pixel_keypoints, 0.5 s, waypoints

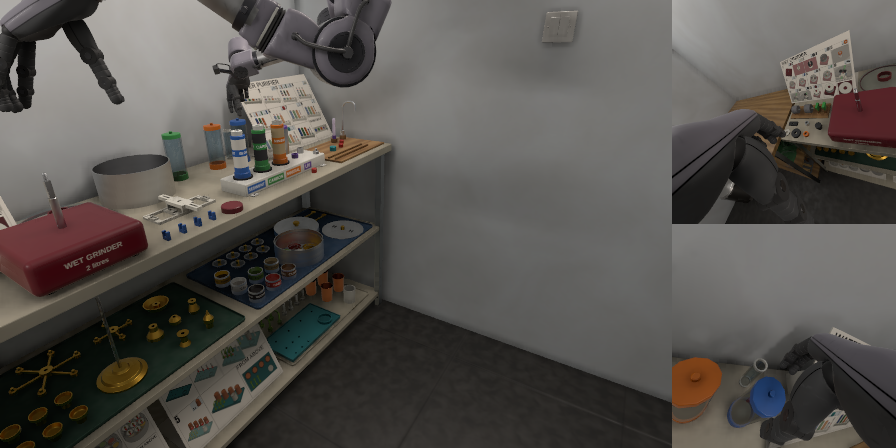R -356 -406 1472, 4 91 42, -42 -37 83, 73, tips 15 2 124, 24 91 126, 5 91 125, -11 40 66, -27 38 60. L -353 -166 541, 3 91 42, 98 -10 15, 96, tips 15 12 123, 26 -105 124, 5 -106 125, -16 -106 122, -40 -102 103. Base. Camera 1252, -3 -91 -42

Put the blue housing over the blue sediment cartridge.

R396279502403335499397328505t500501500i500500500m500499500r500500499l500500499 L202156500279307500185314500 B500500500
